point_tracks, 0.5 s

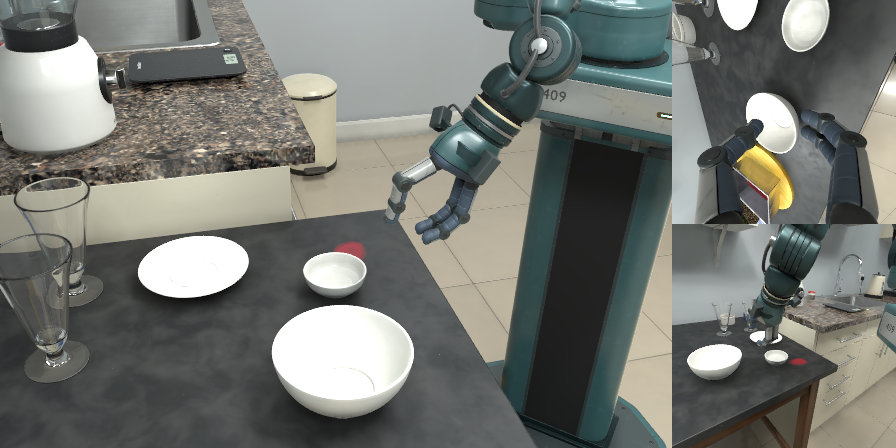R 86 -2 792, -56 76 34, 77 32 55, 37, tips 0 -28 122, 10 23 123, -10 23 123. Camera 565, 0 -86 -51
0: (478.7, 135.2, 0.750)
1: (393.2, 212.7, 0.776)
2: (429.4, 228.9, 0.807)
3: (0.000, -0.028, 0.122)
4: (0.010, 0.023, 0.123)
5: (-0.010, 0.023, 0.123)

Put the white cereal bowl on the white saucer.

0: (490.0, 197.7, 0.734)
1: (407.9, 282.8, 0.730)
2: (442.8, 303.4, 0.755)
3: (0.000, -0.024, 0.122)
